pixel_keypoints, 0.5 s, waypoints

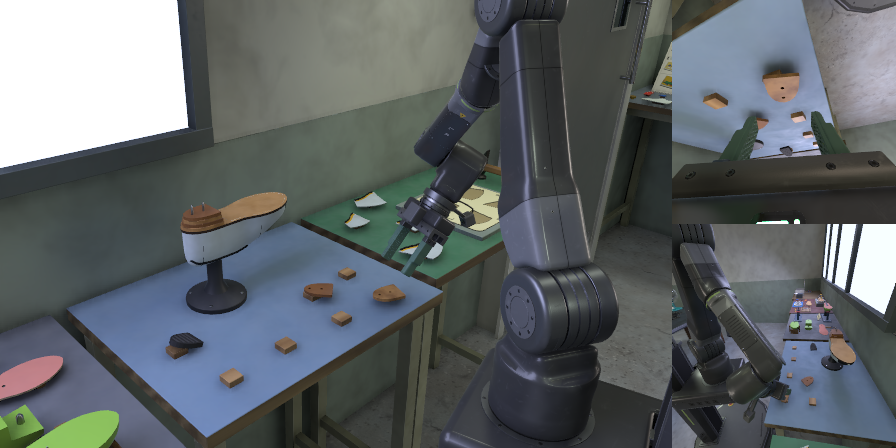R 122 73 1182, -55 83 9, 45 38 -81, 63. Base. Camera 647, 2 -91 -42

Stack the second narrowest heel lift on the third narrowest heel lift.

R586517514 B500500500
